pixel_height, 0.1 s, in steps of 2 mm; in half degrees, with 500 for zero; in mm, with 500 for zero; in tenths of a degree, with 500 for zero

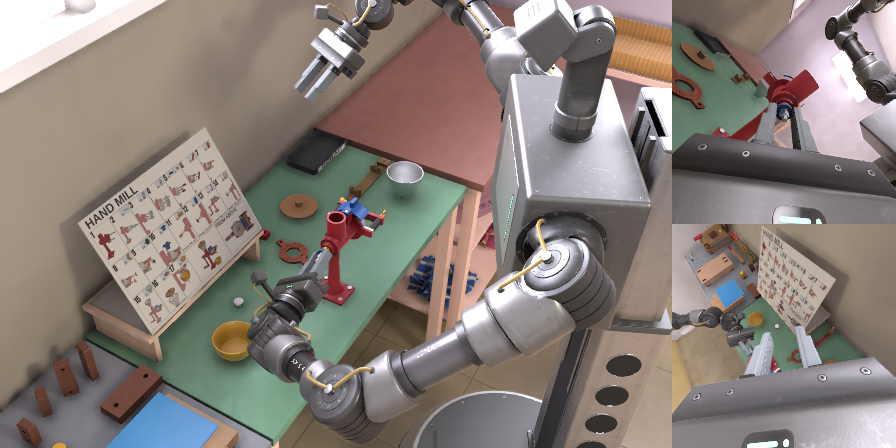R -57 796 1332, -65 66 -39, -52 0 86, 32. L -29 1080 1148, 43 -12 89, 68 -61 -41, 21. Base. Camera 1908, 0 65 76, 100 0 0

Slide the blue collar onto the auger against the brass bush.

R306090556 L321256414500500500488 B500500500
